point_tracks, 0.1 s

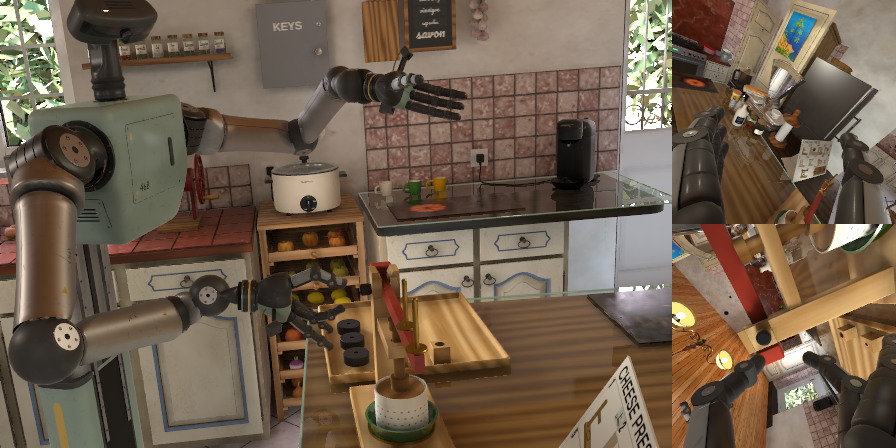R 1 135 1264, 100 2 8, -6 84 53, 42, tips 0 -31 145, 23 103 129, 0 29 146, -23 100 131. L 202 -261 1354, 70 20 -68, -65 -21 -73, 126, tips 0 76 145, 23 -74 147, 0 -74 147, -23 -74 147. Base. Camera 675, -7 -96 -26
0: (271.0, 295.1, 1.254)
1: (336.8, 282.3, 1.247)
2: (334.8, 308.6, 1.280)
3: (0.000, -0.031, 0.145)
4: (0.023, 0.103, 0.129)
5: (0.000, 0.029, 0.146)
6: (-0.023, 0.100, 0.131)
10: (390.7, 88.1, 1.435)
11: (415.9, 78.7, 1.300)
12: (455.4, 104.6, 1.407)
13: (0.000, 0.076, 0.145)
14: (0.023, -0.074, 0.147)
15: (0.000, -0.074, 0.147)
16: (-0.023, -0.074, 0.147)
base: (0.000, 0.000, 0.000)

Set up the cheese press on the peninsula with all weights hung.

0: (271.4, 297.9, 1.257)
1: (336.9, 283.0, 1.264)
2: (333.8, 312.7, 1.290)
3: (0.000, -0.032, 0.145)
5: (0.000, 0.030, 0.146)
6: (-0.023, 0.103, 0.129)
10: (390.9, 88.2, 1.435)
11: (416.2, 78.8, 1.300)
12: (455.7, 104.7, 1.407)
